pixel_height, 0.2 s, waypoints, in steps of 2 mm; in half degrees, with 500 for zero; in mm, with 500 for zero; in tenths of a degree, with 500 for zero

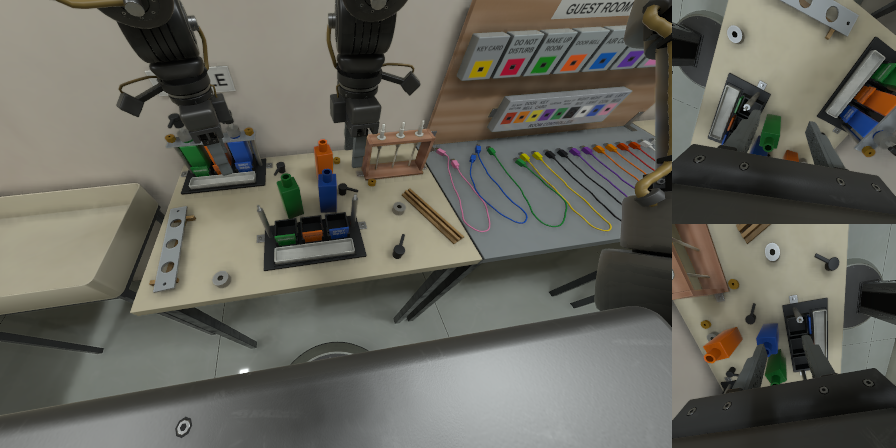R 36 292 394, 0 100 -1, 22 0 -98, 50. L -233 295 380, -1 100 0, -41 0 91, 64. Base. Camera 1315, 0 81 58, 100 0 0

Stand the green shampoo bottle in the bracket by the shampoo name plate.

R361132517500497500507 L254157502500500500500 B500500499
